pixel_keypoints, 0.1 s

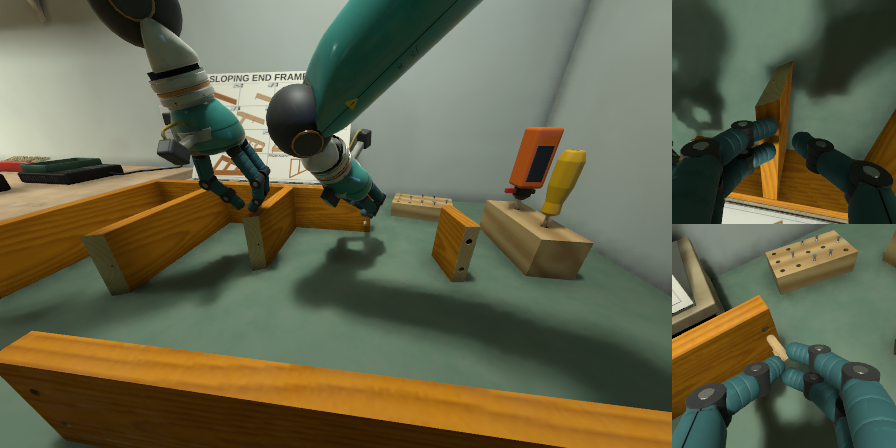R 55 -36 444, 40 31 86, 80 35 -49, 0, tips 0 -8 144, 12 10 147, -12 5 145. L -147 -39 367, 18 73 66, -98 6 20, 12, tips 0 16 145, 12 -14 146, -12 -14 146. Base. Head 0 25. Camera 237, 0 -91 -42

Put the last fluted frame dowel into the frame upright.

R502428520522468513531473513t500502499i500496499m500500500 L372364516400473514422471510t500500500i500484505m500500500 B500500500
